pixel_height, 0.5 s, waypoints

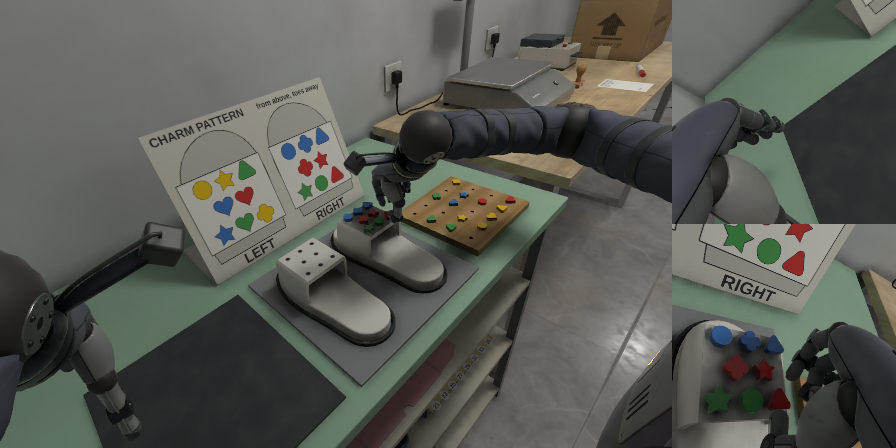R 61 404 591, -1 100 2, -28 -2 96, 16, tips 17 25 106, 17 69 108, 6 43 74, -10 40 65, -22 39 59. L -257 317 204, 0 100 0, 68 0 -73, 96, tips 15 12 123, 21 -103 125, 4 -106 126, -13 -107 121, -28 -104 102. Camera 491, -6 58 81, 100 10 0

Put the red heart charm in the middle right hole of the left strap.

R449197077500438500501t500500501i500499500m500500500r500500500l500500500 L109382175t500499500i500499500m500500500r500500500l500500500
